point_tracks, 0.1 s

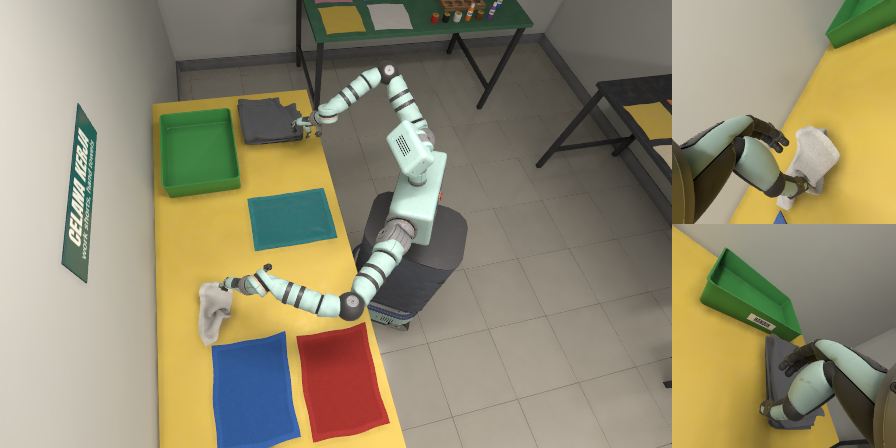R -156 -399 1758, -17 45 87, -91 -42 4, 46, tips 13 10 104, 18 69 105, 3 69 105. L -355 230 1399, -18 46 87, 96 26 6, 46, tips 12 -10 104, 17 -69 105, 3 -69 105. Base. Camera 1532, 9 -49 -87
0: (302.6, 114.2, 1.653)
1: (306.6, 136.0, 1.757)
2: (293.2, 129.9, 1.759)
3: (0.013, 0.010, 0.104)
4: (0.018, 0.069, 0.105)
5: (0.003, 0.069, 0.105)
10: (232.6, 276.4, 1.295)
11: (243.4, 290.6, 1.401)
12: (225.0, 285.8, 1.397)
13: (0.012, -0.010, 0.104)
14: (0.017, -0.069, 0.105)
15: (0.003, -0.069, 0.105)
base: (0.000, 0.000, 0.000)

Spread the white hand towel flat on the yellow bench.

0: (302.6, 114.2, 1.653)
1: (306.6, 136.0, 1.757)
2: (293.2, 129.9, 1.760)
5: (0.003, 0.068, 0.105)
10: (228.9, 287.6, 1.287)
11: (240.1, 301.3, 1.392)
12: (221.4, 296.7, 1.388)
14: (0.018, -0.069, 0.105)
